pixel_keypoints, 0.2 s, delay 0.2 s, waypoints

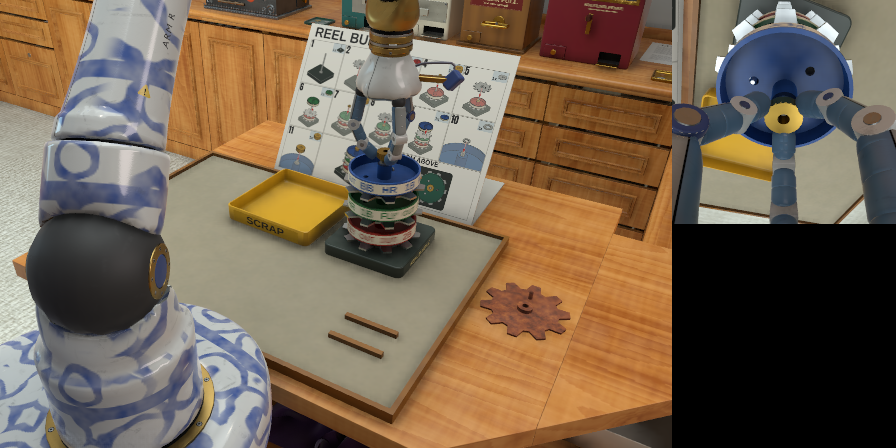R 74 -110 925, -1 85 53, -67 39 -63, 21, tips 0 -19 146, 16 9 147, -16 9 147. Base. Camera 572, 1 -85 -53

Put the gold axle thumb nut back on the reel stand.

R553272500546378507550398492t500496500i502501500m497502500 B501500500
